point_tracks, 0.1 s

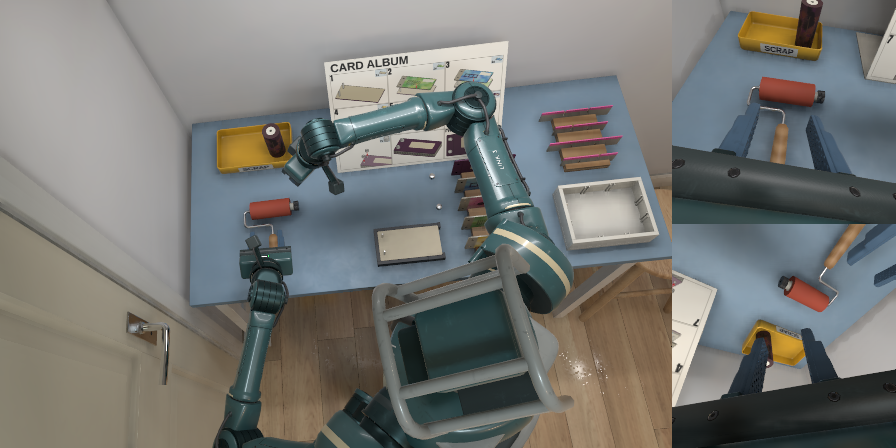R -76 -115 1236, -23 20 95, -64 71 -30, 37. L -161 30 1300, -10 -56 82, 99 -8 7, 52. Base. Camera 2119, -7 -37 -93
0: (310.5, 153.2, 1.121)
1: (309.0, 161.6, 1.244)
2: (291.7, 179.4, 1.227)
10: (265.4, 268.3, 1.201)
11: (280.9, 234.8, 1.303)
12: (249.8, 237.2, 1.297)
base: (0.000, 0.000, 0.000)

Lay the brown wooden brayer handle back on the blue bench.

0: (310.6, 153.3, 1.122)
1: (309.0, 161.7, 1.245)
2: (291.7, 179.5, 1.228)
10: (265.1, 268.2, 1.198)
11: (280.7, 234.6, 1.300)
12: (249.5, 237.0, 1.294)
